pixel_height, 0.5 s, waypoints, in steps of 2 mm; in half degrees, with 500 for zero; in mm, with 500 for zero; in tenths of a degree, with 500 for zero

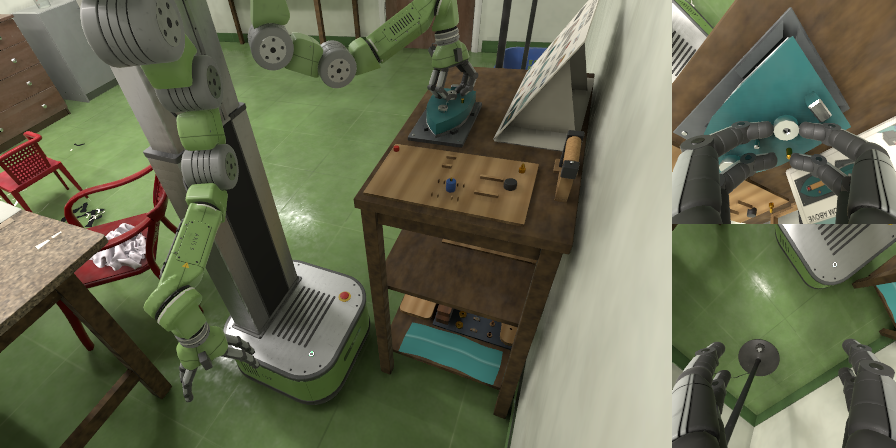R -360 793 432, 0 100 0, 90 0 44, 126, tips 18 -74 147, 18 74 147, -18 74 147, -18 -74 147. L 260 559 1083, 15 97 -18, 92 -7 38, 24, tips 19 21 131, 18 -18 131, -18 -14 130, -18 14 131. Base. Camera 1483, -9 67 73, 99 14 0

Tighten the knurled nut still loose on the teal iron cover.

R219372345t500500500i500500500m500500500r500500500 L454096462500500500482t500475484i500533475m500530477r500470477 B500500500
